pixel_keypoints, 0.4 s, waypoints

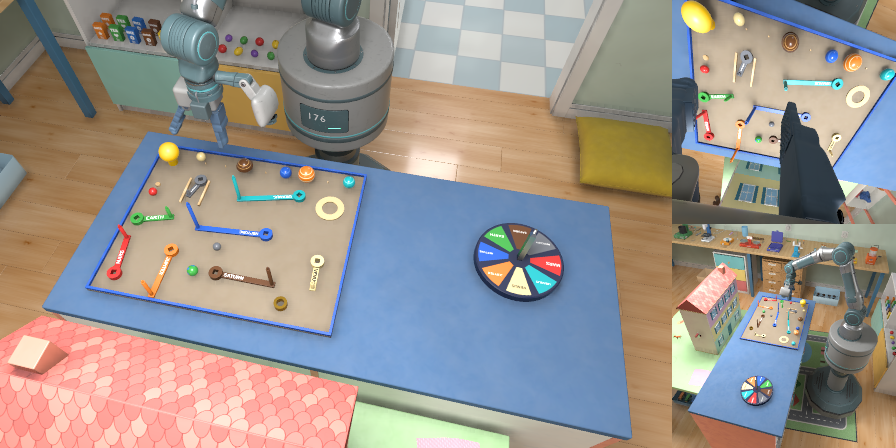R -253 -185 1069, 2 56 83, 97 18 -14, 90. Base. Camera 1009, -1 -56 -83

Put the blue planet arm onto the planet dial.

R371308500361366500408378500 B533521500
